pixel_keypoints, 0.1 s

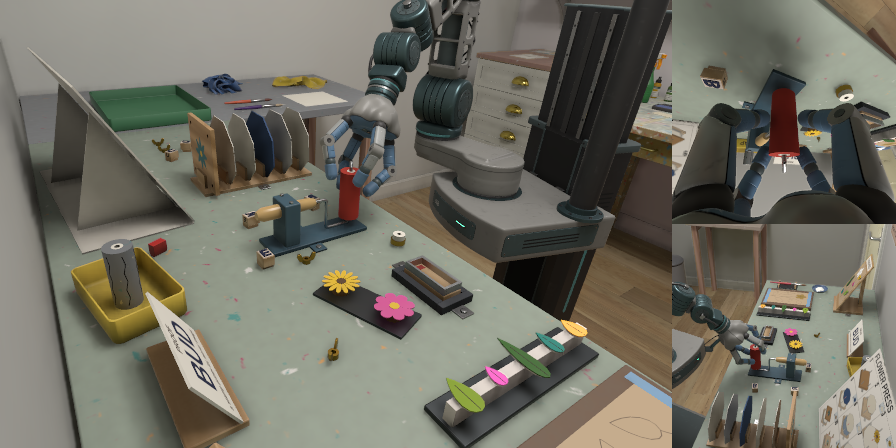R 27 -80 810, -34 93 -13, 37 1 -93, 57, tips 0 -38 157, 38 0 157, 0 37 157, -37 0 157. Camera 411, 4 -88 -48

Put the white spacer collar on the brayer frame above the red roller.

R536334496506427499525420492t500500500i501500500m500501500r499500500
